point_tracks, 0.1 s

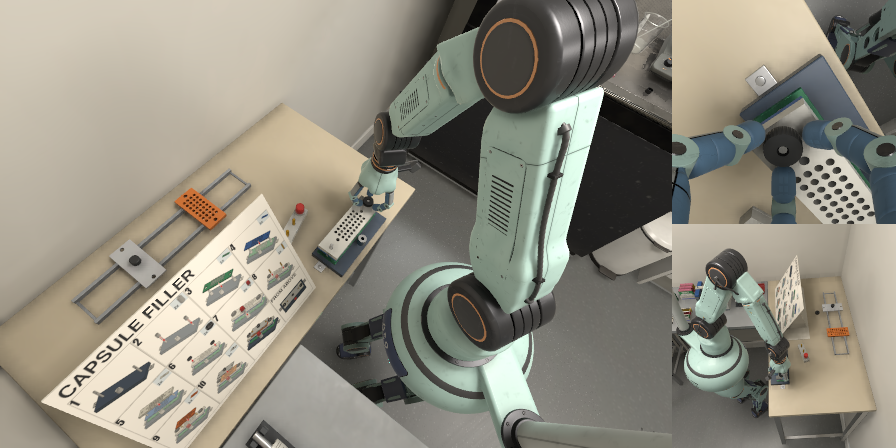R 84 -61 884, -13 47 87, -21 85 -49, 31, tips 0 -23 147, 20 12 147, -21 12 146. Base. Camera 812, 13 -47 -87
0: (379.4, 170.7, 0.779)
1: (369.6, 191.0, 0.897)
2: (366.4, 207.2, 0.872)
3: (0.000, -0.023, 0.147)
4: (0.020, 0.012, 0.147)
5: (-0.021, 0.012, 0.146)
base: (0.000, 0.000, 0.000)

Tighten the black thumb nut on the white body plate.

0: (379.4, 170.7, 0.780)
1: (367.6, 190.7, 0.897)
2: (368.4, 207.6, 0.872)
3: (0.000, -0.024, 0.147)
5: (-0.020, 0.011, 0.146)
